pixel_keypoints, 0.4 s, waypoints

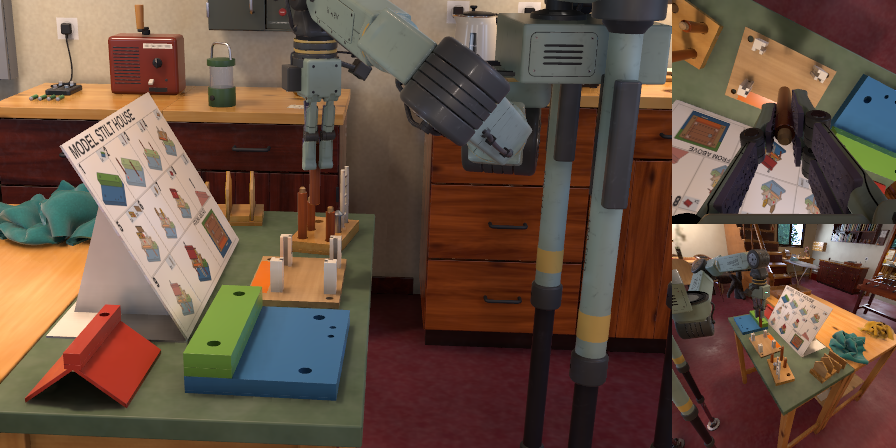R -32 -102 1336, -1 95 30, 34 29 -89, 13. Base. Camera 510, 1 -95 -30

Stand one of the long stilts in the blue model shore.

R475330394470458394480465399 B500500500
